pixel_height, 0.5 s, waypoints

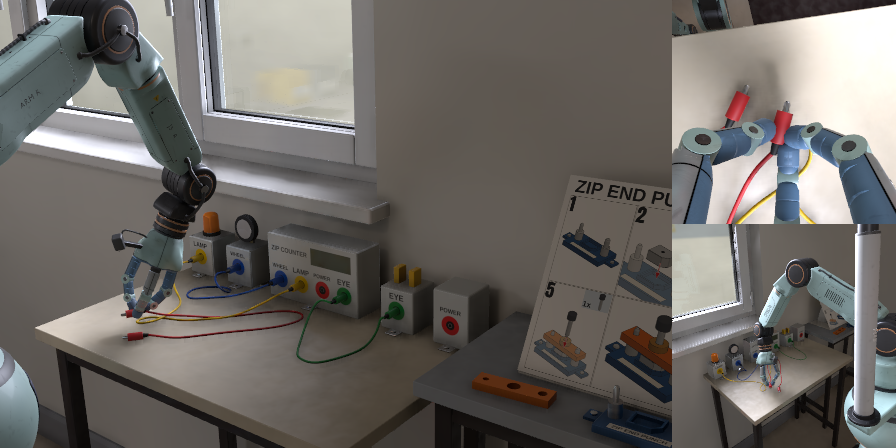R -376 612 1466, -42 90 -14, -19 6 98, 6, tips 0 -16 146, 5 5 145, -5 7 142. Base. Camera 653, -1 30 95, 100 3 0

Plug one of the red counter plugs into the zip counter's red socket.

R172293068500586499513t500527484i472482474m523483480 B500500500
